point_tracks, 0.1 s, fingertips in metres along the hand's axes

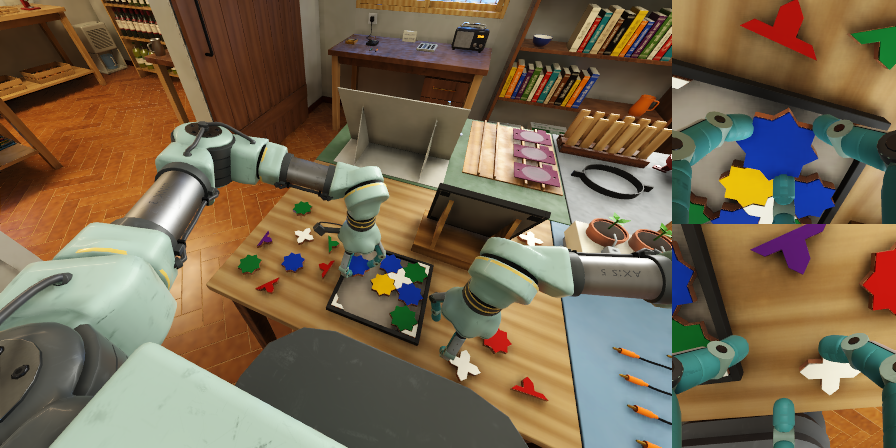R 233 222 534, -1 67 74, 49 65 -58, 59, tips 0 -38 146, 32 18 146, -33 19 146. L 52 96 658, 0 67 74, -40 -68 62, 50, tips 0 33 146, 29 -17 147, -29 -17 146. Base. Head 23 47. Camera 600, 0 -68 -74
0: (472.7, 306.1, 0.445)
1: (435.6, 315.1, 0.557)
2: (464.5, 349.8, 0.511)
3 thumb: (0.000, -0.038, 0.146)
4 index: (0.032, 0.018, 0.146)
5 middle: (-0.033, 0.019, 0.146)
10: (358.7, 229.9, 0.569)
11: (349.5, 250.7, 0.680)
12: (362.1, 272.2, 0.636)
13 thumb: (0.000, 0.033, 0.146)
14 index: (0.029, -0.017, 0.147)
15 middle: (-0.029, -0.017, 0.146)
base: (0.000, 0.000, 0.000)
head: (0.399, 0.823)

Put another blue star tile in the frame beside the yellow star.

0: (527.2, 333.4, 0.416)
1: (475.5, 338.4, 0.526)
2: (513.0, 374.8, 0.483)
3 thumb: (0.000, -0.037, 0.146)
4 index: (0.032, 0.019, 0.146)
10: (360.8, 236.6, 0.563)
11: (352.6, 258.9, 0.669)
12: (362.3, 276.4, 0.634)
13 thumb: (0.000, 0.024, 0.143)
14 index: (0.018, -0.010, 0.143)
15 middle: (-0.019, -0.011, 0.143)
